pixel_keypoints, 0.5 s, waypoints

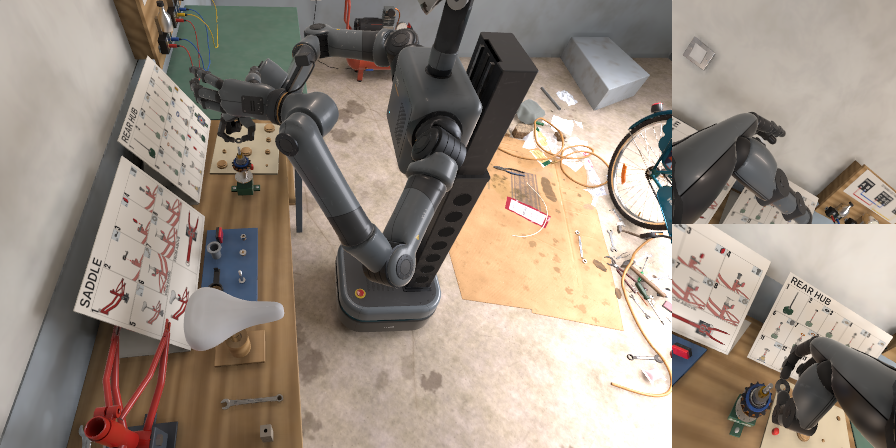R -289 -246 1126, -4 70 71, -100 -5 -1, 7, tips 17 29 108, 25 61 109, 6 44 65, -13 41 58. L -218 -298 755, -45 -62 64, 89 -26 38, 96, tips 17 13 122, 29 -106 123, 6 -107 125, -18 -107 121. Base. Camera 1754, 7 -61 -79

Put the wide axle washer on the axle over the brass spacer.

R396325497405380497399380497t501504499i500496498m500500500r500500500 L408313500 B500500500
